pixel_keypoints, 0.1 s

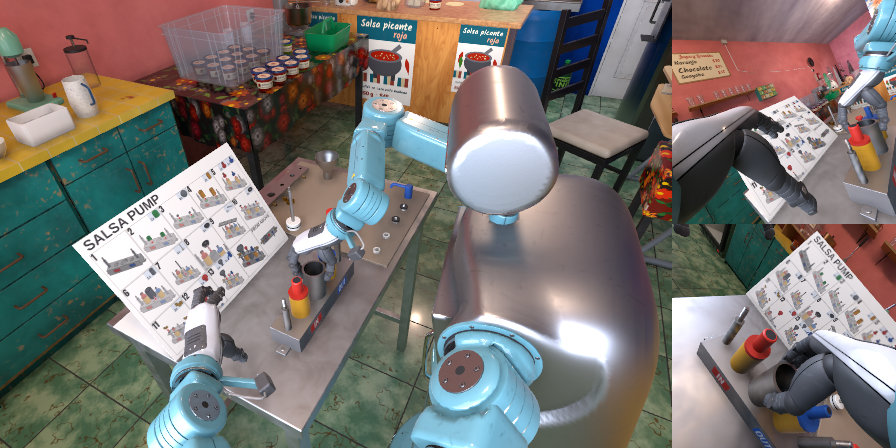R -47 107 858, 3 77 64, -97 -12 19, 42, tips 15 19 124, 21 75 125, 4 76 125. L -181 169 677, 11 19 98, 42 88 -22, 96, tips 15 12 123, 21 -106 124, 4 -106 125. Base. Camera 730, -3 -77 -63

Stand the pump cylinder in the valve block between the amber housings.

R474508502489574504467569501t502526493i500483496m500491498 L361655500 B500500500
